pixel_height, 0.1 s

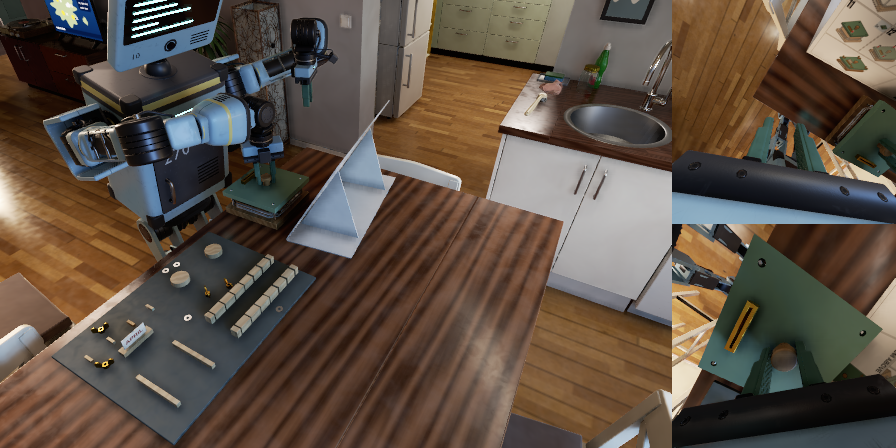R -207 685 1063, 0 100 0, 96 0 29, 31. L -94 564 1337, 1 100 -1, -17 -1 -99, 29. Base. Camera 780, 0 63 78, 100 0 0

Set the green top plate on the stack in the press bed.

R265179091500500500494 L307099217 B500500500
